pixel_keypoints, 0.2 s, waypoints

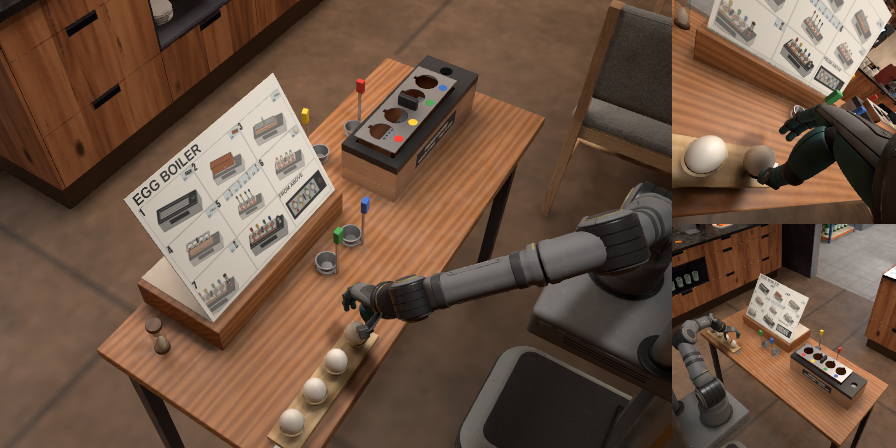R 41 180 1261, -11 68 72, -46 -68 57, 54, tips 12 6 105, 18 72 106, 3 72 106. Base. Camera 1180, -1 -64 -77

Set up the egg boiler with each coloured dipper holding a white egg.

R530583505530666503510619506t500500500i500500500m500500500 B500500500
